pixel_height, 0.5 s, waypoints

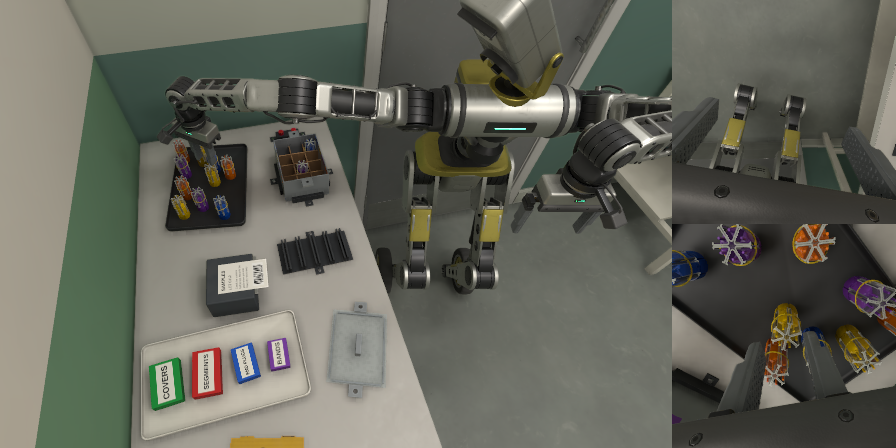R -346 817 801, 0 100 0, -90 0 44, 35. L 412 634 451, 0 100 0, -100 0 0, 110. Base. Camera 934, 1 81 58, 100 -1 0

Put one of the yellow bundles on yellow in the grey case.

R205160105500499500505 B500500500
